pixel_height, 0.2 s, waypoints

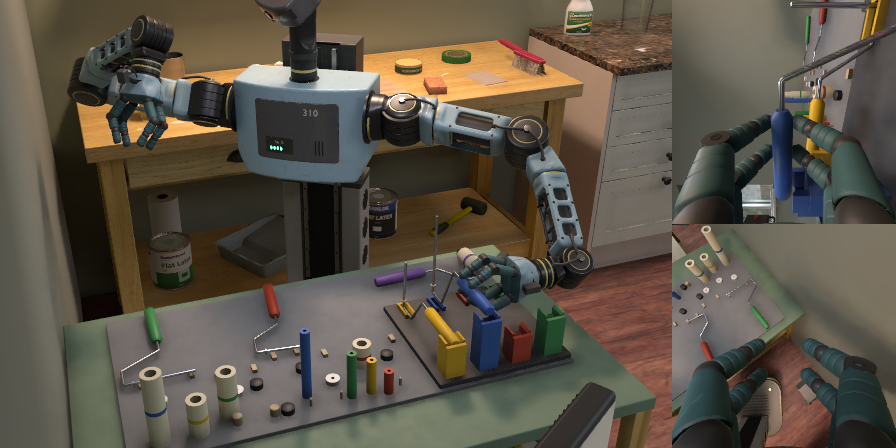R -421 609 1547, -17 85 -50, -95 0 31, 37, tips 19 -27 131, 19 27 131, -19 27 131, -19 -27 131. L 239 810 1288, -95 0 -32, 0 100 -1, 17, tips 19 14 130, 19 -19 131, -19 -18 130, -19 15 130. Base. Camera 950, -1 46 89, 100 1 0

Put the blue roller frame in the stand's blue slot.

R133139341t500501500i500500500m500500500r500500500 L469293127500500500484t500492497i500515495m500520491r500481491 B500500500
